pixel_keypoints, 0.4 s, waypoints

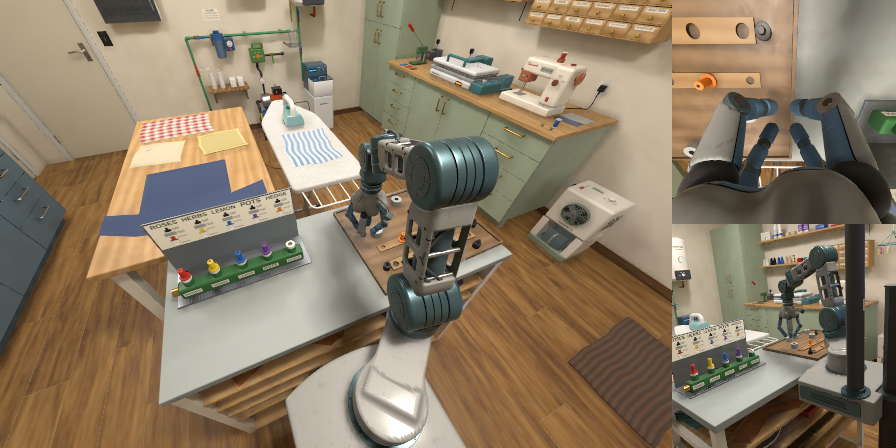R 96 11 807, -1 70 72, -93 -26 24, 31, tips 0 -25 158, 24 0 158, 0 25 157, -24 0 157. Base. Head -23 46. Camera 704, 0 -70 -72

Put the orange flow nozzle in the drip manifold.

R576462564576506558561499558t500500500i500500500m500500500r500500500 B500500500
